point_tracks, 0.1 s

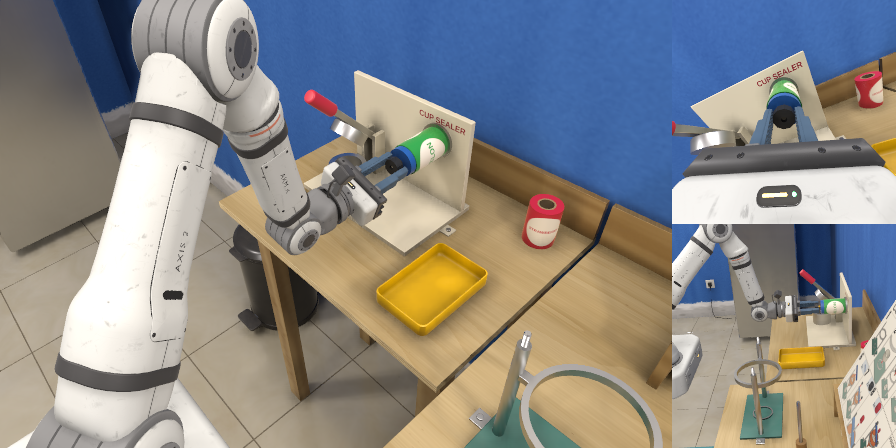R 101 -101 924, 75 -48 46, 64 69 -34, 30. Base. Camera 697, -6 -74 -67
0: (341.3, 196.4, 0.869)
1: (382.1, 156.6, 0.933)
2: (401.5, 175.1, 0.916)
base: (0.000, 0.000, 0.000)

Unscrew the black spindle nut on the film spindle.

0: (340.9, 195.9, 0.868)
1: (379.9, 154.1, 0.933)
2: (403.2, 177.3, 0.914)
